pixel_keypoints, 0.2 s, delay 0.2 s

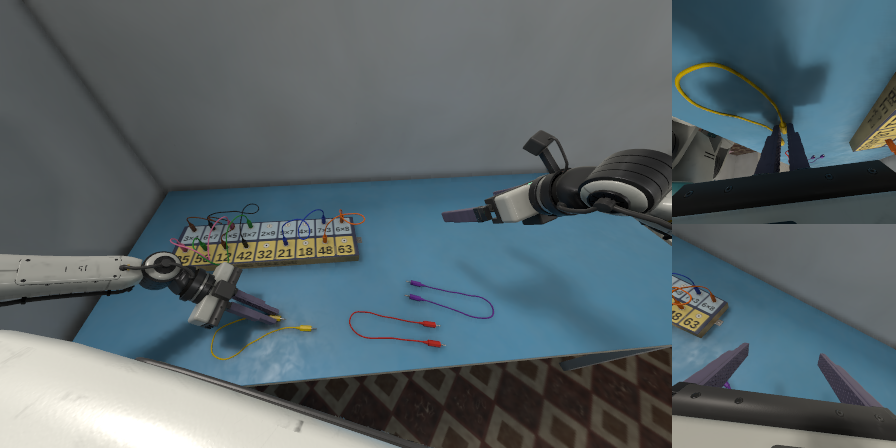R 322 -42 523, -8 3 100, 93 -36 8, 128. L -161 229 557, 70 53 47, 12 -74 66, 12. Base. Head 14 48. Camera 589, 0 -67 -74

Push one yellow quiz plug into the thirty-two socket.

R682462499 L383576403431598441428610460 B500500500
